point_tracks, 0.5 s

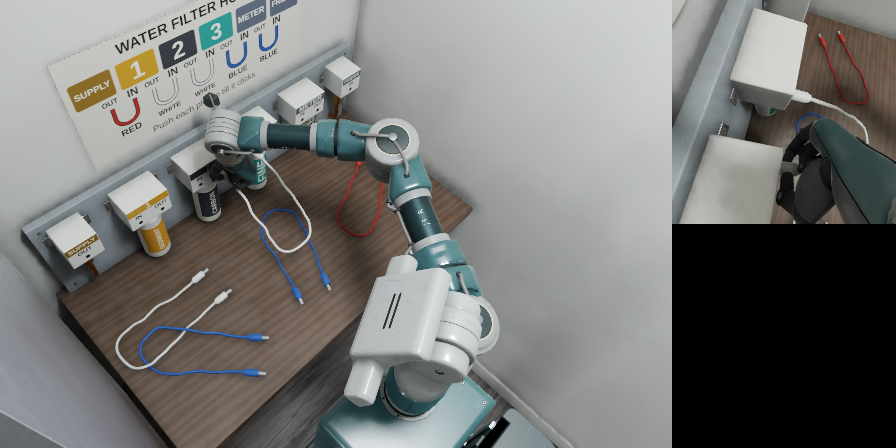R -264 -104 1195, -61 46 64, 70 -6 71, 1, tips 12 36 105, 18 57 107, 6 45 63, -10 43 56, -22 42 51. Base. Camera 1916, 9 -55 -83
0: (246.6, 149.5, 1.117)
1: (217.0, 178.2, 1.187)
2: (224.6, 178.2, 1.202)
3: (0.012, 0.036, 0.105)
4: (0.018, 0.057, 0.107)
5: (0.006, 0.045, 0.063)
6: (-0.010, 0.043, 0.056)
7: (-0.022, 0.042, 0.051)
base: (0.000, 0.000, 0.000)

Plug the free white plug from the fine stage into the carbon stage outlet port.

0: (247.2, 149.8, 1.118)
1: (217.6, 178.7, 1.188)
2: (225.0, 178.7, 1.202)
3: (0.017, 0.048, 0.098)
4: (0.021, 0.044, 0.100)
7: (-0.021, 0.042, 0.051)
